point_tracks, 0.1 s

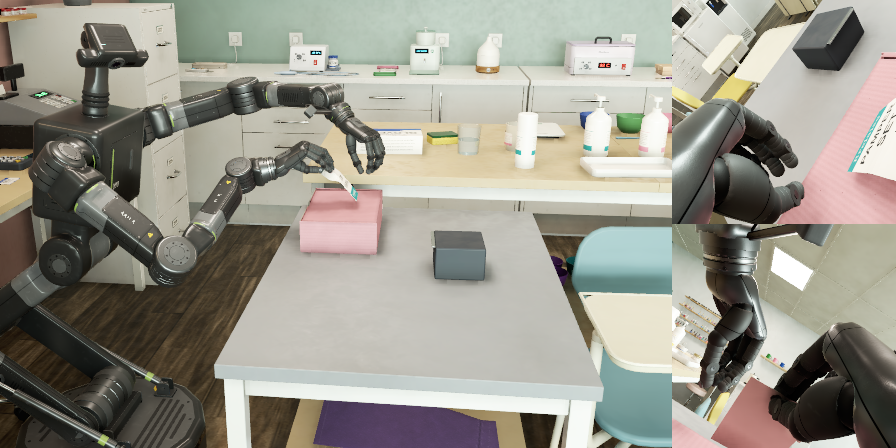R -20 -145 1879, 89 37 26, 43 -87 -23, 0, tips 14 42 123, 17 52 125, 5 51 125, -11 46 120, -28 49 110. L 77 -145 1943, 14 97 22, -78 -3 63, 12, tips 15 -33 124, 21 -61 125, 4 -61 125, -13 -61 121, -28 -64 110. Base. Camera 651, -1 -95 -32
0: (284.3, 147.4, 1.848)
1: (325.6, 169.6, 1.882)
2: (328.9, 162.6, 1.877)
3: (0.014, 0.042, 0.123)
4: (0.017, 0.052, 0.125)
5: (0.005, 0.051, 0.125)
6: (-0.011, 0.046, 0.120)
7: (-0.028, 0.049, 0.110)
10: (357.9, 122.3, 1.917)
11: (359.3, 167.9, 1.953)
12: (369.0, 167.6, 1.933)
13: (0.015, -0.033, 0.124)
14: (0.021, -0.061, 0.125)
15: (0.004, -0.061, 0.125)
16: (-0.013, -0.061, 0.121)
17: (-0.028, -0.064, 0.110)
base: (0.000, 0.000, 0.000)

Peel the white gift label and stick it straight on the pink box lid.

0: (284.2, 148.7, 1.850)
1: (325.5, 170.9, 1.883)
2: (328.8, 163.9, 1.878)
3: (0.014, 0.060, 0.115)
4: (0.019, 0.034, 0.117)
5: (0.004, 0.043, 0.121)
6: (-0.011, 0.045, 0.120)
7: (-0.028, 0.050, 0.110)
10: (358.3, 122.8, 1.914)
11: (359.6, 168.4, 1.951)
12: (369.5, 168.2, 1.930)
14: (0.022, -0.061, 0.125)
17: (-0.027, -0.065, 0.110)
